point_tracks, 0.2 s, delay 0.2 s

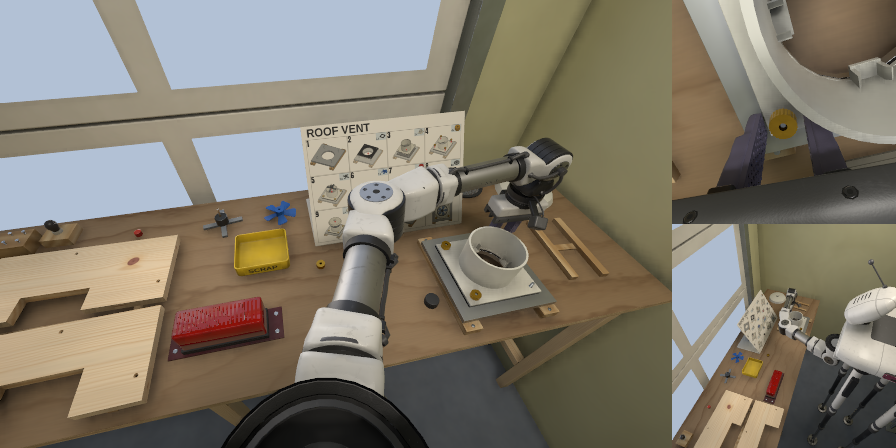R 404 28 722, 0 68 73, -99 10 -10, 31. Base. Camera 605, 0 -68 -73
0: (519.4, 198.4, 0.634)
1: (506.3, 233.1, 0.725)
2: (487.3, 235.3, 0.720)
base: (0.000, 0.000, 0.000)

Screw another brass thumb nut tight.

0: (519.6, 198.9, 0.634)
1: (497.9, 229.9, 0.733)
2: (496.1, 239.2, 0.712)
